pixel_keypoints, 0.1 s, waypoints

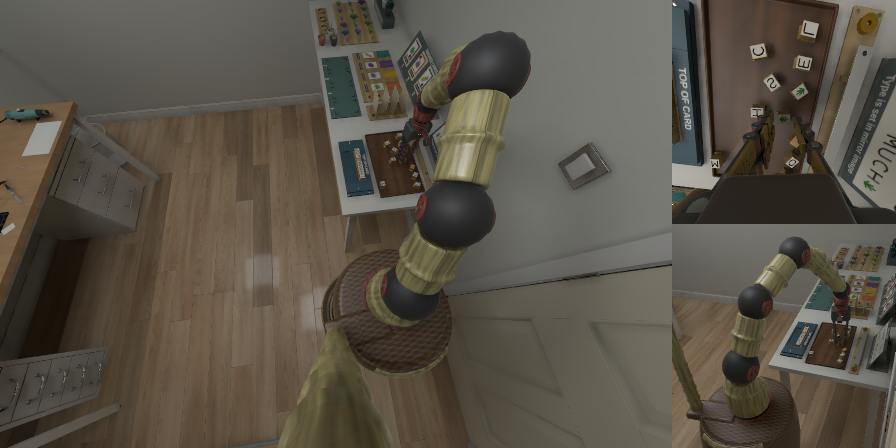R 309 -307 991, 0 36 93, 94 -31 12, 31. Base. Camera 869, 0 -37 -93

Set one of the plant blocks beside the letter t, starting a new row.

R575372526562403523572398523 B500500501
